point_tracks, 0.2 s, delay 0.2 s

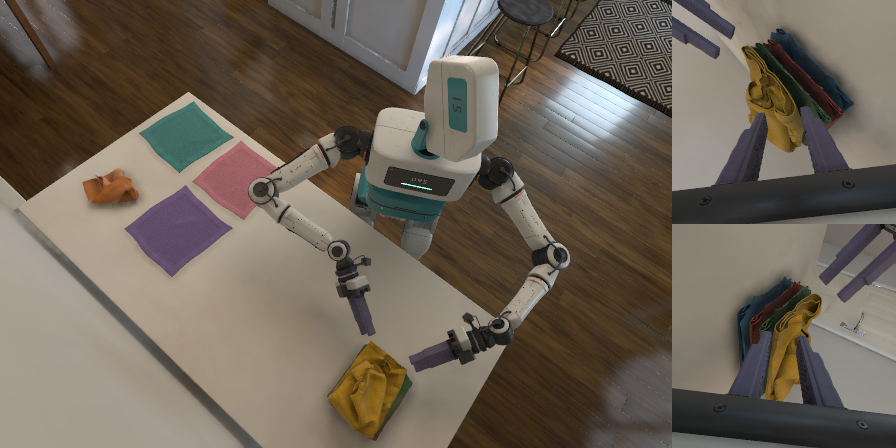R 95 324 1238, 33 94 -2, 42 -17 -89, 32. L 236 409 1197, -90 40 14, 39 65 65, 42. Base. Camera 2128, 9 -47 -88
0: (353.3, 292.1, 1.240)
1: (362.3, 329.0, 1.261)
2: (370.7, 330.1, 1.215)
10: (453.9, 347.6, 1.180)
11: (417.9, 366.7, 1.217)
12: (412.4, 357.7, 1.177)
base: (0.000, 0.000, 0.000)

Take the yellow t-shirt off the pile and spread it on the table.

0: (355.3, 297.3, 1.240)
1: (364.3, 334.0, 1.261)
2: (372.6, 335.4, 1.215)
10: (448.7, 349.6, 1.183)
11: (412.9, 368.4, 1.220)
12: (407.4, 359.6, 1.179)
